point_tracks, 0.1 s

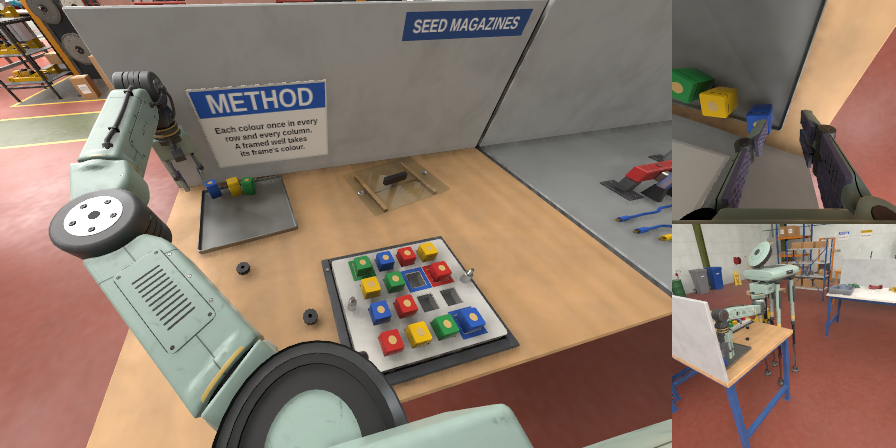R -428 -133 671, -5 62 78, -80 44 -40, 41. Base. Camera 497, 0 -68 -74
0: (171.3, 142.3, 0.577)
1: (202.7, 174.9, 0.683)
2: (181.0, 182.2, 0.659)
base: (0.000, 0.000, 0.000)

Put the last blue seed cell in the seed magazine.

0: (171.2, 142.4, 0.577)
1: (202.6, 174.9, 0.683)
2: (180.9, 182.3, 0.658)
base: (0.023, -0.023, 0.000)
